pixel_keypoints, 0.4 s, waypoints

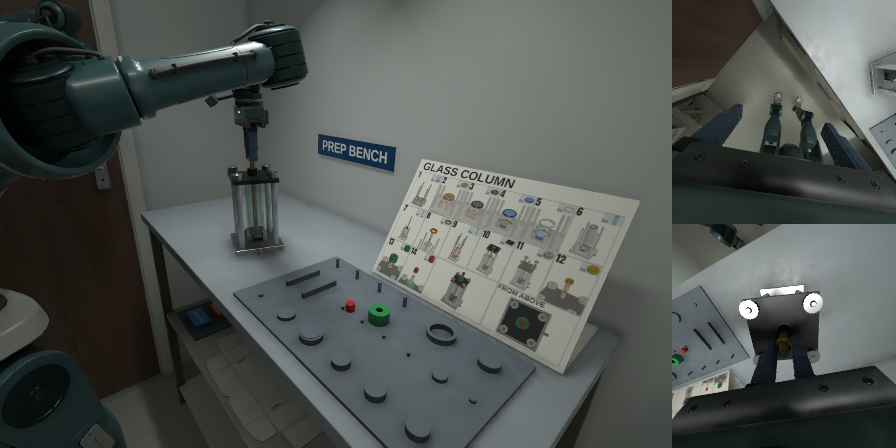R -218 -177 889, -2 93 36, -49 -32 81, 20. L -616 -260 836, -3 93 36, 97 12 -22, 110. Base. Camera 412, 3 -93 -36

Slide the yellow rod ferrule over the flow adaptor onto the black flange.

R412335508418408511414405504 L235257500
